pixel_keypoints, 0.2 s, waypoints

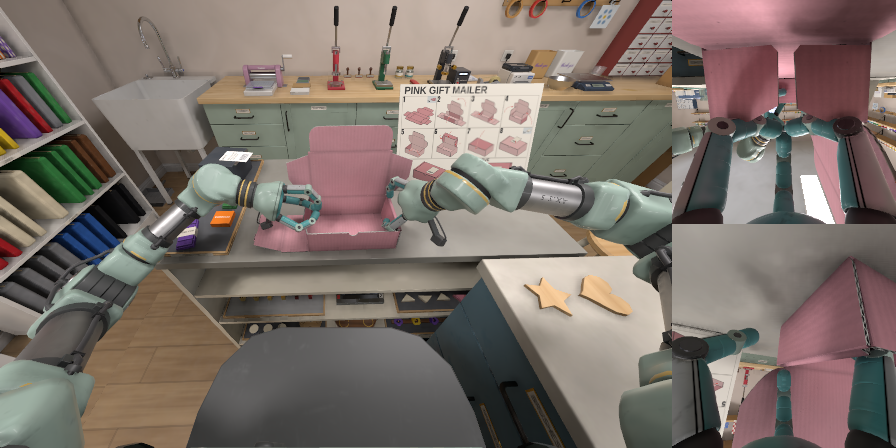R 154 -37 576, -22 10 97, -97 -16 -20, 63, tips 0 -39 141, 34 21 141, -34 19 141. L -39 -32 537, 95 21 25, -18 -30 94, 5, tips 0 11 132, 8 -6 133, -9 -6 133. Base. Head 0 45. Camera 1296, 0 -71 -71

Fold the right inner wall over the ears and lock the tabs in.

R587464509572479505548474512t500500500i496488497m500500500 L434470521483483528485490508t500501500i520507503m500500500 B500500500
